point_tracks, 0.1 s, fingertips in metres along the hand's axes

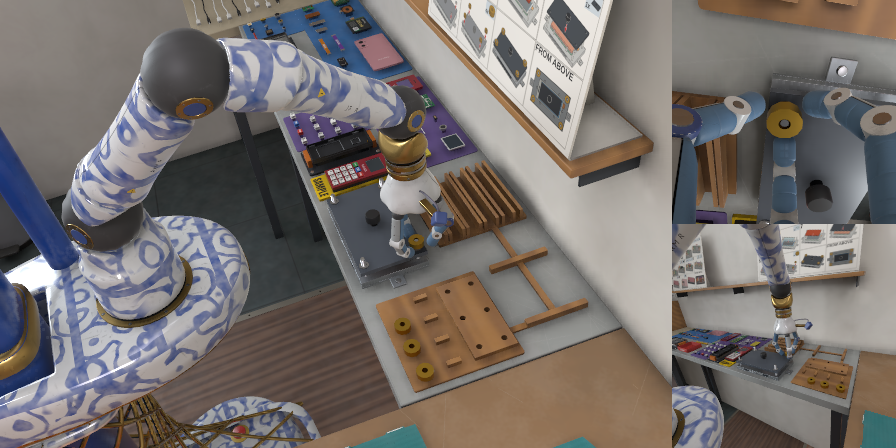R 132 26 1108, 18 72 67, -98 6 19, 32, tips 0 -24 146, 21 12 147, -20 12 147. Base. Camera 1695, -17 -72 -68
0: (407.9, 183.1, 1.027)
1: (431.2, 237.8, 1.103)
2: (399.7, 239.6, 1.113)
3 thumb: (0.000, -0.024, 0.146)
4 index: (0.021, 0.012, 0.147)
5 middle: (-0.020, 0.012, 0.147)
base: (0.000, 0.000, 0.000)

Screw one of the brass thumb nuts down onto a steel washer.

0: (408.4, 183.4, 1.027)
1: (426.4, 233.8, 1.112)
2: (404.6, 243.3, 1.104)
3 thumb: (0.000, -0.018, 0.146)
4 index: (0.016, 0.009, 0.147)
5 middle: (-0.016, 0.009, 0.147)
